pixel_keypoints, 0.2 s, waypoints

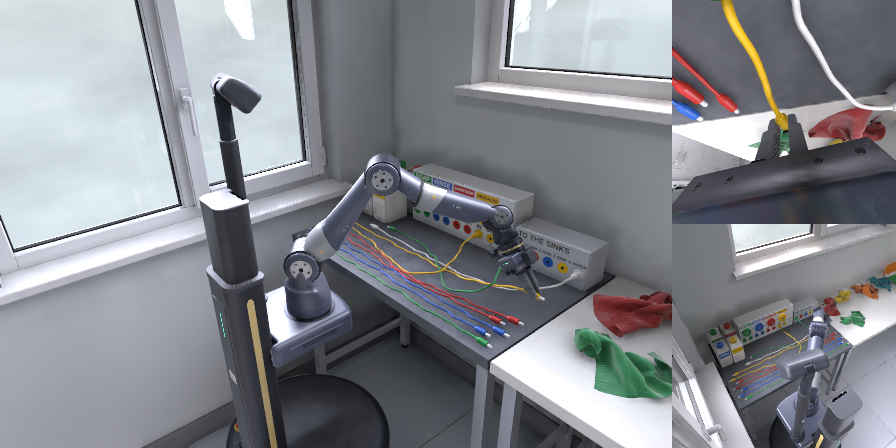R 539 186 1299, 43 90 -8, 72 -29 63, 14. Base. Camera 812, -6 -90 -42

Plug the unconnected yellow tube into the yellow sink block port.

R681533496698594511699590506 B500500500
